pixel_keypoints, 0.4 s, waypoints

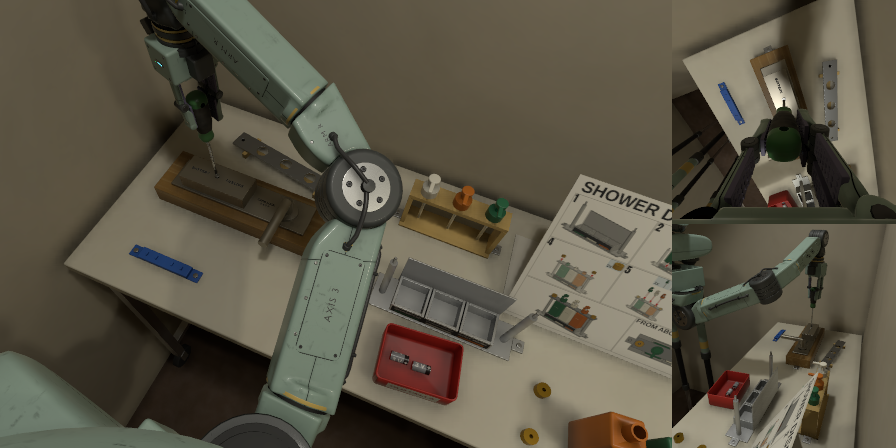R -226 -186 723, -7 52 85, 67 -61 43, 31. Base. Camera 797, 7 -52 -85

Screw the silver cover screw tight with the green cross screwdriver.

R348239499364344499364318498
